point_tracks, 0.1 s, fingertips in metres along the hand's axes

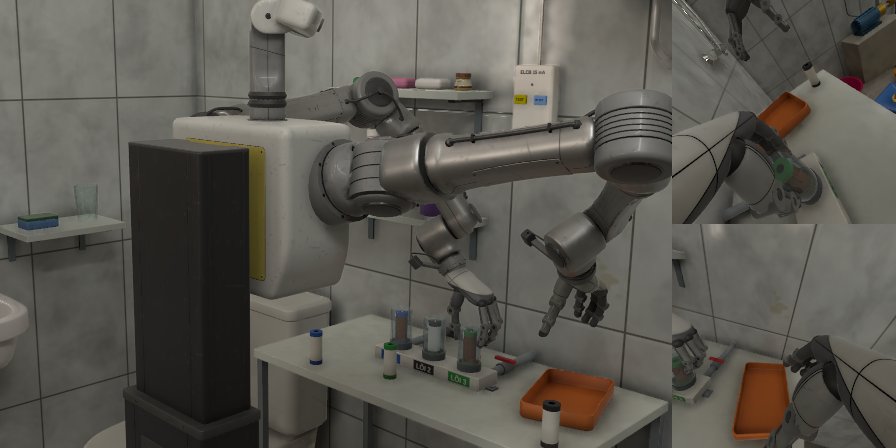R 421 180 1542, -22 84 49, 79 -14 60, 104, tips 9 -10 133, 25 112 135, 7 113 135, -11 113 131. L 291 244 1793, -1 98 18, -76 -13 63, 46, tips 13 -17 134, 25 -79 136, 6 -80 136, -11 -76 131. Base. Camera 1458, 1 -98 -19
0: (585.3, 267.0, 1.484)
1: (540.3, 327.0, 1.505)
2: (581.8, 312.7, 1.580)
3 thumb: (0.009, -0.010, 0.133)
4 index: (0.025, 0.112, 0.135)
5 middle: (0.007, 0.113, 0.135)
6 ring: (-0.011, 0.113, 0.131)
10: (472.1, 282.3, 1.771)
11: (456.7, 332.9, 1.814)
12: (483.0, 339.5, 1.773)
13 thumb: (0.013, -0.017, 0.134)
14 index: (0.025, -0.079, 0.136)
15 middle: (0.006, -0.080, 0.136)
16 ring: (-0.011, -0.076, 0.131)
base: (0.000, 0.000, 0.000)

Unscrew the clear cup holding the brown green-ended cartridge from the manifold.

0: (585.1, 266.9, 1.484)
1: (540.2, 327.0, 1.506)
2: (581.7, 312.7, 1.580)
10: (471.6, 282.2, 1.772)
11: (459.4, 333.7, 1.809)
12: (478.9, 338.5, 1.779)
13 thumb: (0.017, -0.059, 0.121)
14 index: (0.023, -0.059, 0.130)
15 middle: (0.006, -0.071, 0.132)
16 ring: (-0.011, -0.078, 0.131)
